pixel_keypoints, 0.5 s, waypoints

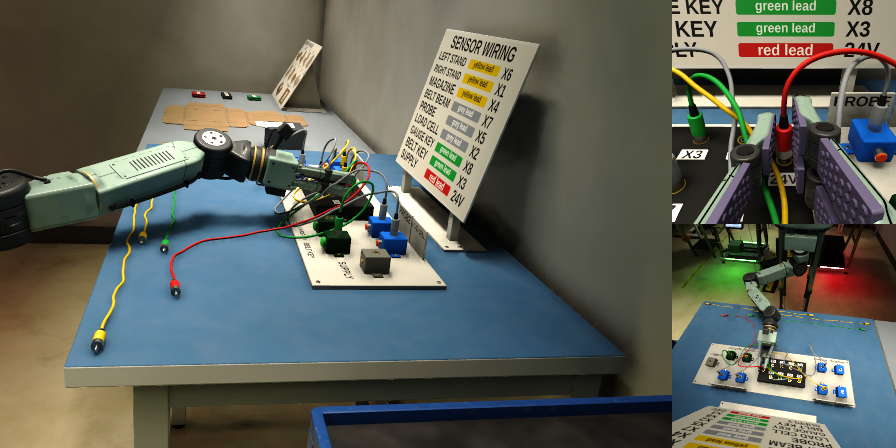R 10 -77 1231, 95 19 25, 18 33 -92, 12. Base. Camera 397, 9 -94 -32

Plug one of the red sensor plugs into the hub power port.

R442427504503445500505450508 B500500500
